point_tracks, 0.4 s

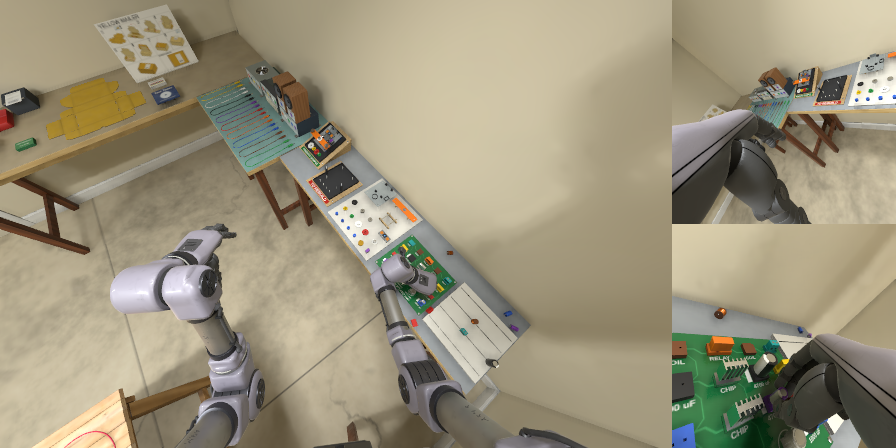R 334 229 871, 18 45 88, 96 14 -26, 11, tips 13 36 123, 22 63 126, 5 61 126, -12 43 56, -28 40 51. L -290 81 579, -7 38 92, -5 92 -38, 96, tips 15 12 123, 26 -105 124, 5 -106 125, -16 -106 122, -40 -102 103. Base. Head -6 64. Camera 930, 0 -43 -90
0: (426.3, 274.3, 0.766)
1: (416.6, 281.1, 0.875)
2: (425.0, 282.8, 0.867)
3: (0.013, 0.036, 0.123)
4: (0.022, 0.063, 0.126)
5: (0.005, 0.061, 0.126)
6: (-0.012, 0.043, 0.056)
7: (-0.028, 0.040, 0.051)
10: (200.2, 239.8, 0.468)
11: (217.1, 277.0, 0.556)
12: (228.1, 233.1, 0.601)
13: (0.015, 0.012, 0.123)
14: (0.026, -0.105, 0.124)
15: (0.005, -0.106, 0.125)
16: (-0.016, -0.106, 0.122)
17: (-0.040, -0.102, 0.103)
base: (0.000, 0.000, 0.000)
head: (-0.099, 1.122)

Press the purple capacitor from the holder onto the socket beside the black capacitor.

0: (426.3, 274.2, 0.766)
1: (414.6, 280.7, 0.877)
2: (426.9, 283.0, 0.865)
3: (0.015, 0.027, 0.124)
4: (0.022, 0.067, 0.125)
5: (0.005, 0.067, 0.125)
6: (-0.012, 0.042, 0.063)
7: (-0.028, 0.039, 0.056)
10: (200.2, 239.8, 0.468)
11: (217.1, 277.0, 0.557)
12: (228.2, 233.1, 0.601)
